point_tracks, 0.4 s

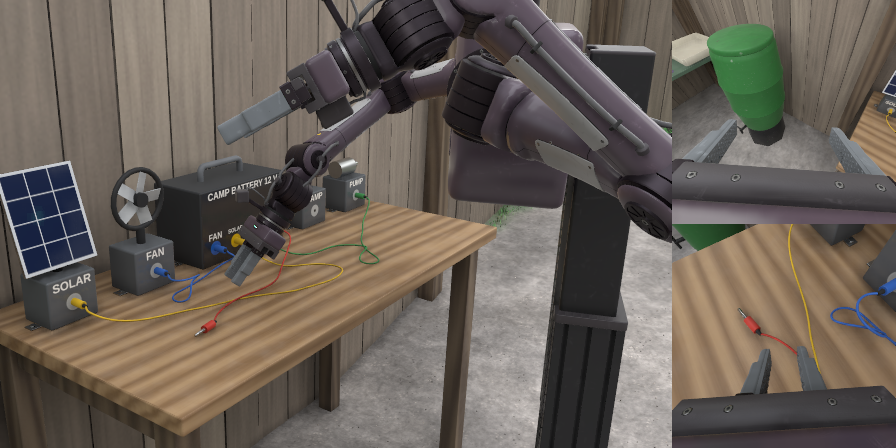R -206 106 1455, -56 83 -3, -47 -29 83, 30. L -101 -103 761, -87 48 10, 2 -18 98, 110. Base. Camera 635, 2 -95 -31
0: (267.1, 226.2, 1.459)
1: (238.4, 279.1, 1.434)
2: (229.7, 270.6, 1.476)
10: (338.9, 70.8, 0.749)
11: (249.0, 124.2, 0.825)
12: (230.9, 129.6, 0.697)
base: (0.000, 0.000, 0.000)

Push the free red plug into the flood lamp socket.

0: (249.8, 243.7, 1.426)
1: (227.5, 300.6, 1.387)
2: (212.4, 292.8, 1.421)
10: (338.9, 71.2, 0.749)
11: (248.9, 124.4, 0.825)
12: (230.7, 129.9, 0.697)
